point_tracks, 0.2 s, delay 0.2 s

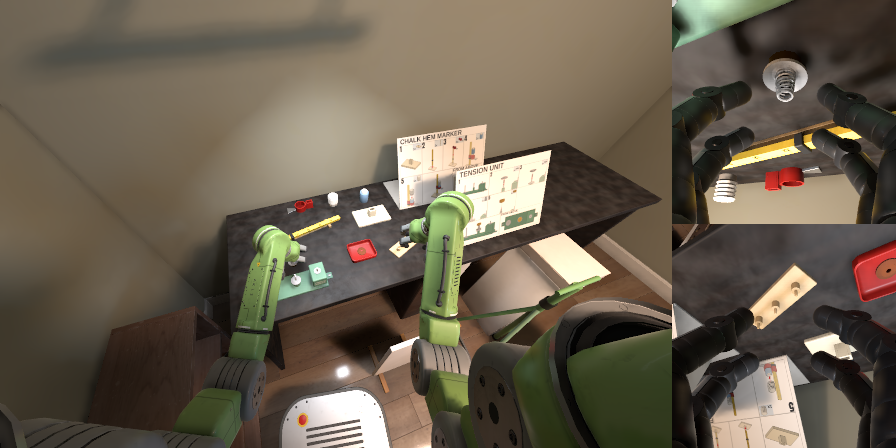R 248 51 738, 5 29 96, -99 -10 8, 39, tips 18 -28 147, 18 28 147, -18 28 146, -18 -27 146. L -157 110 858, 3 24 97, -100 -6 5, 43, tips 18 30 147, 18 -30 146, -18 -30 146, -18 30 146. Base. Head -8 50. Camera 780, 0 -64 -77
0: (427.9, 229.2, 0.624)
1: (425.2, 240.5, 0.736)
2: (405.6, 238.5, 0.741)
3: (0.018, -0.028, 0.147)
4: (0.018, 0.028, 0.147)
5: (-0.018, 0.028, 0.146)
6: (-0.018, -0.027, 0.146)
10: (283.1, 249.2, 0.741)
11: (282.4, 253.1, 0.859)
12: (299.9, 254.3, 0.856)
13: (0.018, 0.030, 0.147)
14: (0.018, -0.030, 0.146)
15: (-0.018, -0.030, 0.146)
16: (-0.018, 0.030, 0.146)
base: (0.000, 0.000, 0.000)
head: (-0.140, 0.872)

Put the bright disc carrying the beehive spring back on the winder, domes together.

0: (427.9, 229.2, 0.623)
1: (425.2, 240.5, 0.736)
2: (405.6, 238.5, 0.740)
3: (0.018, -0.027, 0.147)
4: (0.018, 0.027, 0.147)
5: (-0.018, 0.027, 0.146)
10: (284.5, 252.0, 0.760)
11: (283.7, 255.5, 0.878)
12: (300.8, 256.7, 0.875)
15: (-0.018, -0.029, 0.147)
16: (-0.018, 0.029, 0.147)
